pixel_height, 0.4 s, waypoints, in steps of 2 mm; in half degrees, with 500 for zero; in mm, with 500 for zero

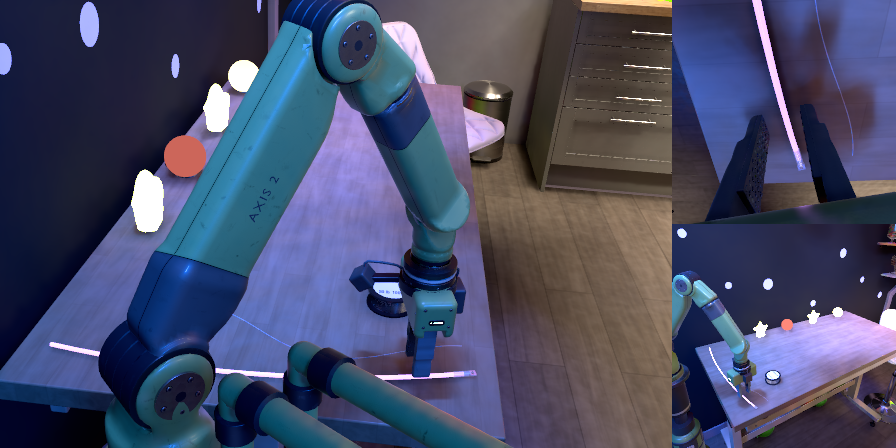R 132 609 703, 0 100 0, -10 0 99, 30. Camera 1512, 2 50 87, 100 -4 0

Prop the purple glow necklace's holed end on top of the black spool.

R417375442500501500485
